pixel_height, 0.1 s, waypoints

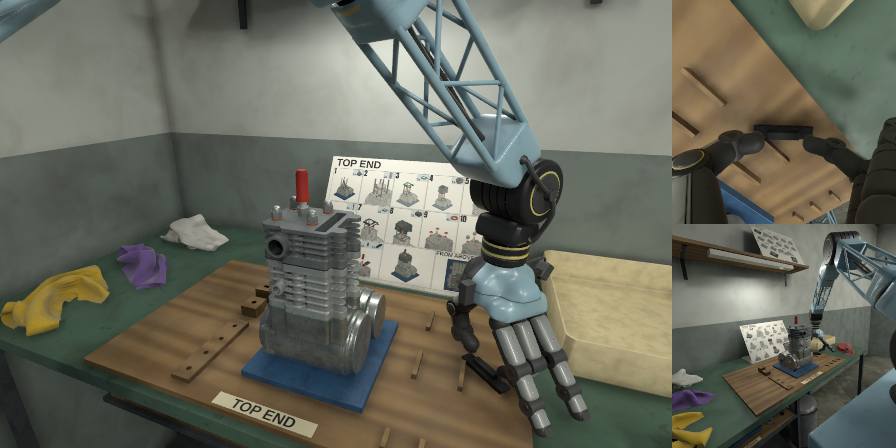R 227 402 469, 0 100 0, 38 0 -92, 46, tips 0 -36 158, 30 125 157, 0 33 160, -30 123 159. Base. Camera 442, 0 35 94, 100 1 0

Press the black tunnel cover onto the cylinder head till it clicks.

R486366031500499499499t500500501i500500500m500500500r500502498 B500500500
